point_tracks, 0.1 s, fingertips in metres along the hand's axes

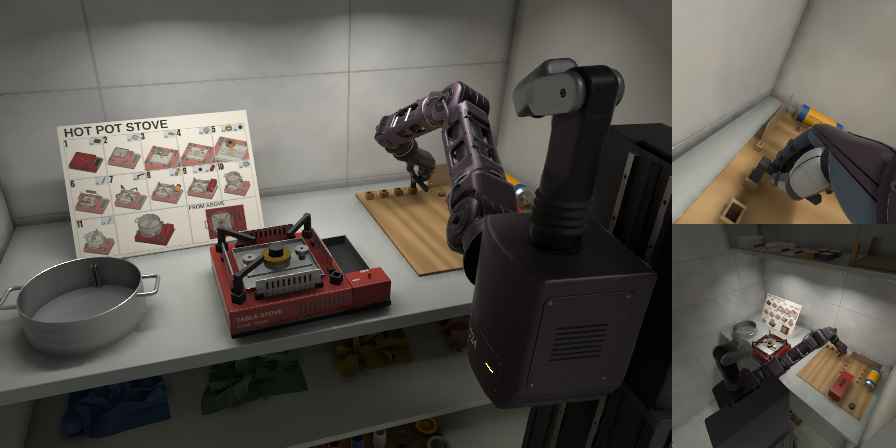R 216 -120 1463, -1 71 70, 96 -20 21, 1, tips 13 33 104, 20 47 105, 6 47 105, -8 34 48, -18 35 44. Base. Camera 643, 1 -88 -47
0: (422.2, 140.7, 1.379)
1: (413.0, 178.5, 1.461)
2: (420.5, 177.1, 1.465)
3 thumb: (0.013, 0.033, 0.104)
4 index: (0.020, 0.047, 0.105)
5 middle: (0.006, 0.047, 0.105)
6 ring: (-0.008, 0.034, 0.048)
7 little: (-0.018, 0.035, 0.044)
base: (0.000, 0.000, 0.000)

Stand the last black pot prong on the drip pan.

0: (422.7, 135.0, 1.372)
1: (413.7, 173.3, 1.454)
2: (420.7, 172.0, 1.458)
3 thumb: (0.019, 0.070, 0.079)
4 index: (0.015, 0.026, 0.094)
5 middle: (0.003, 0.027, 0.093)
6 ring: (-0.008, 0.034, 0.047)
7 little: (-0.018, 0.035, 0.043)
